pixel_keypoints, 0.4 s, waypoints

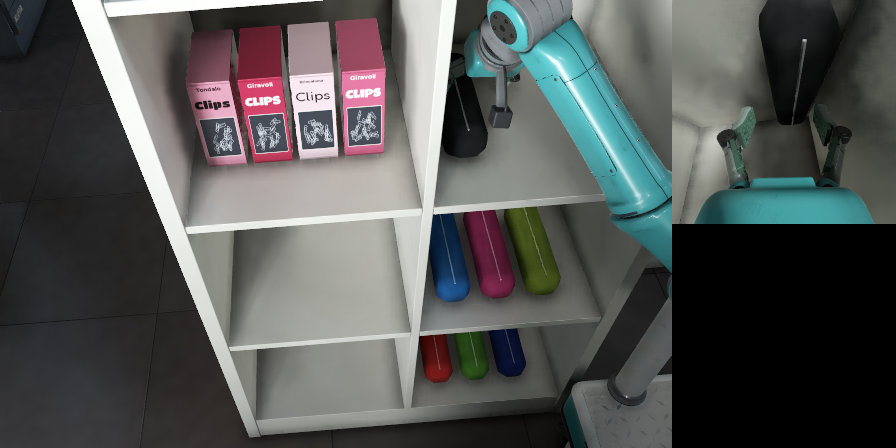R 205 -212 961, -7 14 99, -100 4 -7, 74. Camera 700, -5 -63 -78

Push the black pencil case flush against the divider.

R709239514704288514645286509
